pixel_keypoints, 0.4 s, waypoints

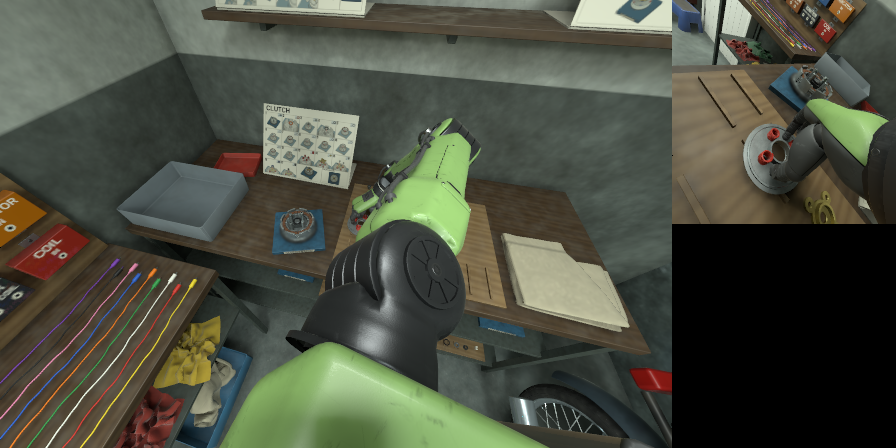R 99 -11 855, 0 61 79, -98 15 -11, 28, tips 15 17 124, 15 77 125, 7 43 73, -10 41 64. Base. Head -66 52. Camera 707, 0 -61 -79

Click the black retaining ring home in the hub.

R528460496533491496518495493t500500500i500500500m500500501r500500502 B500500500
